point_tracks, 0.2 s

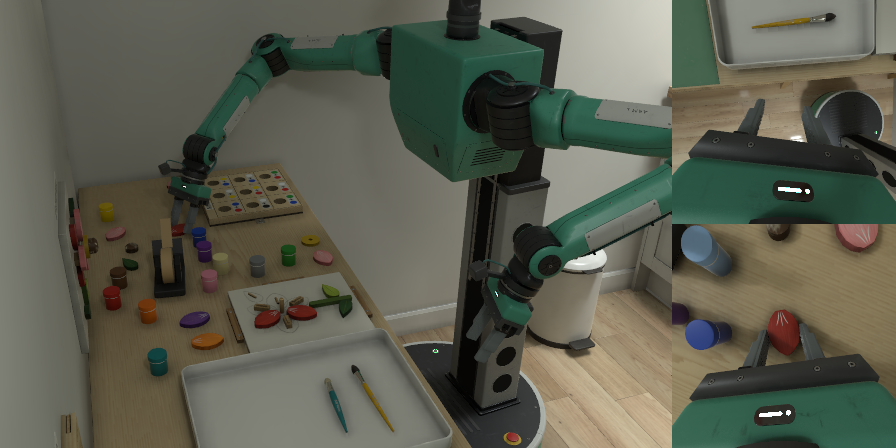R -411 5 1941, -27 95 13, -78 -30 55, 45. L 257 217 1323, -42 81 40, -6 -47 88, 56. Base. Camera 936, 1 -88 -47
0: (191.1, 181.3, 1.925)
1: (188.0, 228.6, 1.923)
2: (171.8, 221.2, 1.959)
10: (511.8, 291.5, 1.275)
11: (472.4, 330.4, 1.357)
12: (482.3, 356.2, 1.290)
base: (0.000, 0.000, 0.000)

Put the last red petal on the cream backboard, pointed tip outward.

0: (191.2, 181.7, 1.925)
1: (186.8, 228.4, 1.925)
2: (173.2, 222.1, 1.956)
10: (511.7, 291.5, 1.275)
11: (472.4, 330.4, 1.357)
12: (482.2, 356.1, 1.290)
